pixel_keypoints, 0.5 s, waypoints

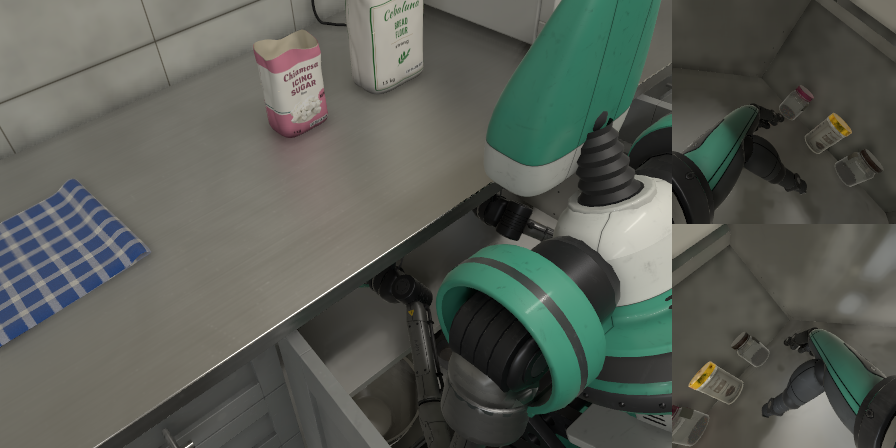R 209 -83 1314, -87 3 49, 35 -67 66, 96, tips 15 -12 123, 21 104 125, 4 106 125, -13 107 122, -28 103 103. L 22 32 1222, -4 -47 88, 99 -12 -2, 96, tips 15 13 123, 21 -104 125, 4 -106 125, -12 -107 122, -28 -104 102. Camera 944, -10 -72 -68

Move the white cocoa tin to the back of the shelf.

R644440498t500500501i500501500m500500500r500500500l500500499 L513568501t500499500i500499499m500499500r500500500l499500500
